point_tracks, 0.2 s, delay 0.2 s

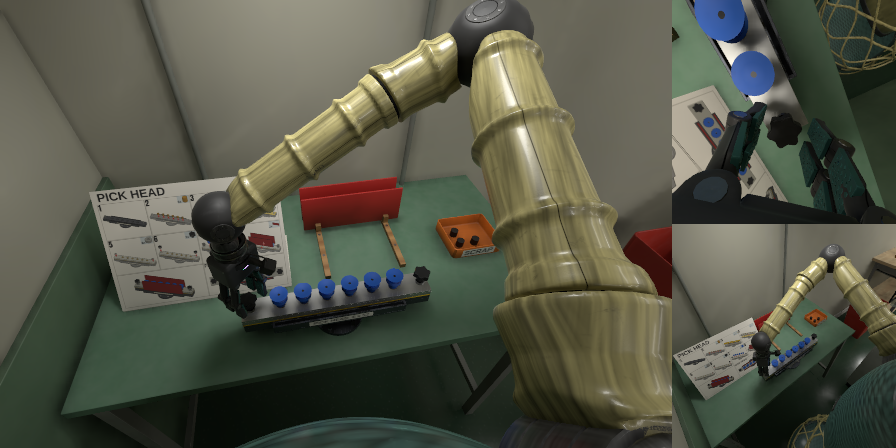R -193 155 701, 0 72 69, -53 59 -61, 51. Base. Head -22 44. Camera 1577, 0 -72 -70
0: (233.2, 259.4, 0.618)
1: (256.4, 283.9, 0.723)
2: (233.2, 307.9, 0.679)
base: (0.000, 0.000, 0.000)
head: (-0.385, 0.768)

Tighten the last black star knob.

0: (233.4, 259.3, 0.619)
1: (248.5, 292.1, 0.708)
2: (242.0, 298.8, 0.695)
